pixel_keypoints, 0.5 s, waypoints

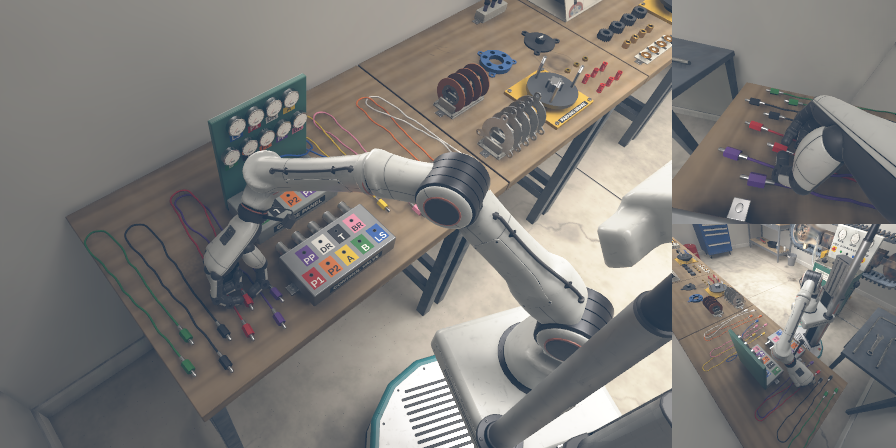R -202 171 1163, 18 81 55, -85 41 -33, 2, tips 24 48 155, 26 81 157, 9 62 103, -14 57 92, -30 56 83. Base. Camera 1059, 5 -57 -82

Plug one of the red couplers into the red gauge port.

R394546492413606492406610494t501504499i501496498m500500498r500500498l500500499
